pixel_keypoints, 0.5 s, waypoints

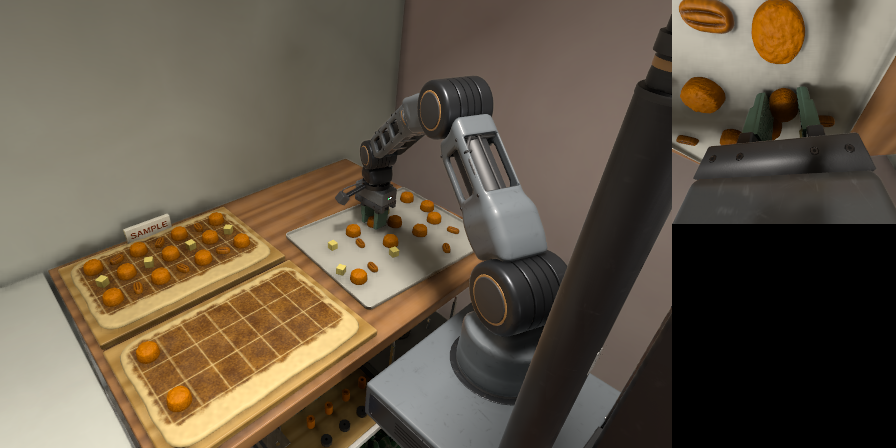R 99 -12 1180, -1 83 56, -66 -42 62, 32. Base. Camera 670, 1 -83 -56

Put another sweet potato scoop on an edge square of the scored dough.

R523421443528491448516481445 B500500500
